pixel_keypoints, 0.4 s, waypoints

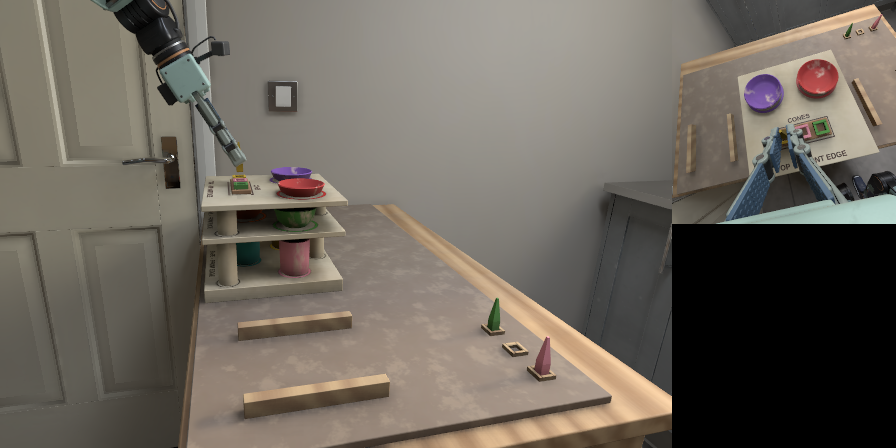R -190 -132 831, 47 80 38, 24 29 -92, 12. Base. Camera 366, 2 -95 -30

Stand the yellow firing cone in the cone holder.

R361309503397394500398397507
